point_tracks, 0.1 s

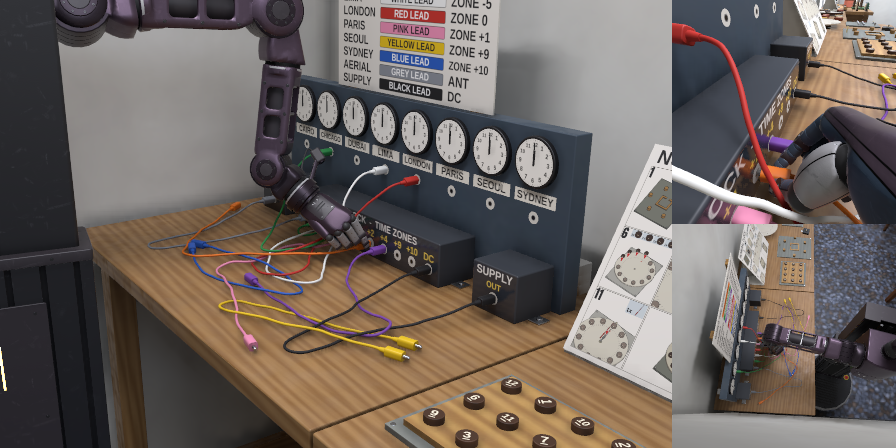R 43 32 1403, 54 64 55, 52 26 -82, 0, tips 9 32 103, 13 51 106, 6 38 53, -9 36 47, -19 35 43. Base. Camera 492, 0 -95 -31
0: (321.8, 196.1, 1.338)
1: (356.5, 239.5, 1.411)
2: (362.7, 242.7, 1.395)
3: (0.009, 0.032, 0.103)
4: (0.013, 0.051, 0.106)
5: (0.006, 0.038, 0.053)
6: (-0.009, 0.036, 0.047)
7: (-0.019, 0.035, 0.043)
base: (0.000, 0.000, 0.000)

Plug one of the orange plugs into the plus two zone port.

0: (325.9, 195.1, 1.347)
1: (360.2, 237.9, 1.421)
2: (366.5, 241.0, 1.405)
3: (0.015, 0.054, 0.093)
4: (0.018, 0.025, 0.094)
6: (-0.009, 0.037, 0.047)
7: (-0.018, 0.035, 0.043)
